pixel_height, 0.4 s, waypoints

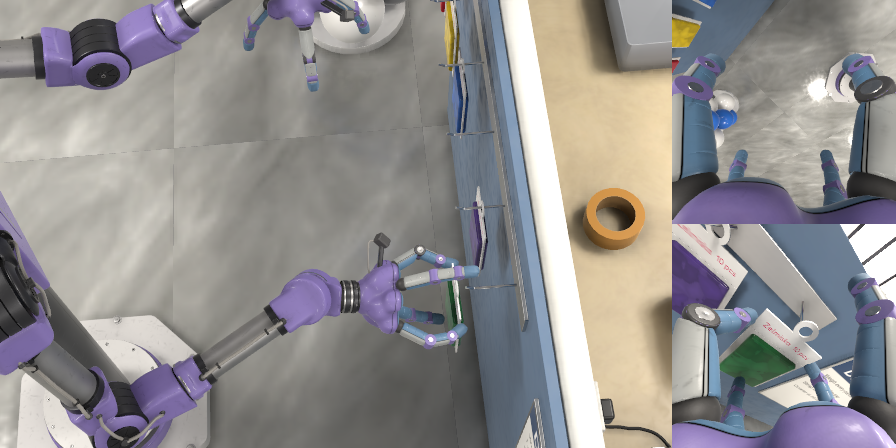R 102 1798 698, 97 22 6, 7 0 -100, 105, tips 0 -62 179, 116 0 177, 0 62 179, -117 0 176. L -159 1634 1171, 0 100 0, 13 0 -99, 195, tips 0 110 179, 110 0 179, 0 -110 179, -110 0 179. Camera 1897, -6 90 43, 100 6 0

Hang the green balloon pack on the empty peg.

R455295099500500500485t500509498i500500500m500487498r500500500 L305034264
